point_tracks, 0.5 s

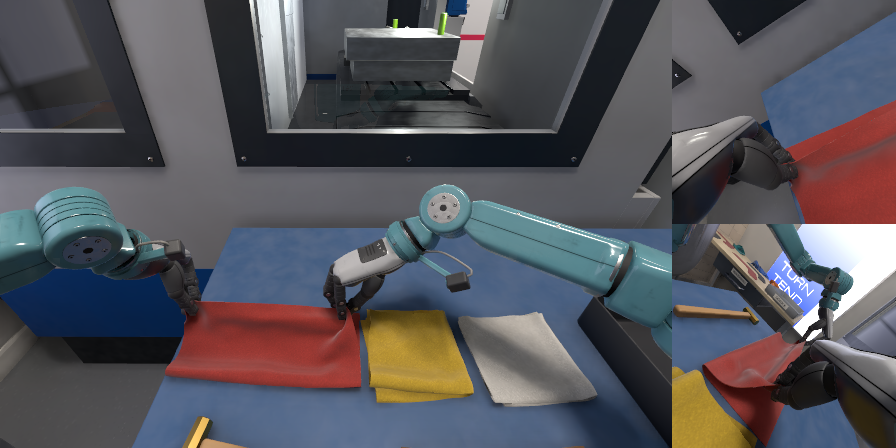R 15 139 510, -21 81 55, -97 -11 -21, 0, tips 16 43 124, 22 52 126, 4 50 125. L -237 133 515, 20 89 41, 12 39 -91, 0, tips 17 -41 124, 21 -50 126, 5 -42 123. Base. Head 0 36. Camera 469, 0 -81 -58
0: (363.7, 252.8, 0.444)
1: (350.3, 308.8, 0.512)
2: (338.4, 308.2, 0.508)
3: (0.016, 0.043, 0.124)
4: (0.022, 0.052, 0.126)
5: (0.004, 0.050, 0.125)
10: (159.7, 240.8, 0.466)
11: (189.1, 308.0, 0.506)
12: (192.7, 300.3, 0.524)
13: (0.017, -0.041, 0.124)
14: (0.021, -0.050, 0.126)
15: (0.005, -0.042, 0.123)
base: (0.000, 0.000, 0.000)
head: (-0.001, 0.621)

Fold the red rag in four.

0: (360.4, 257.4, 0.481)
1: (350.7, 308.6, 0.551)
2: (339.6, 308.1, 0.547)
3: (0.018, 0.073, 0.109)
4: (0.019, 0.030, 0.116)
5: (0.005, 0.041, 0.120)
10: (175.7, 248.0, 0.500)
11: (201.5, 308.7, 0.546)
12: (203.8, 301.3, 0.563)
13: (0.019, -0.070, 0.109)
14: (0.019, -0.029, 0.115)
15: (0.005, -0.037, 0.119)
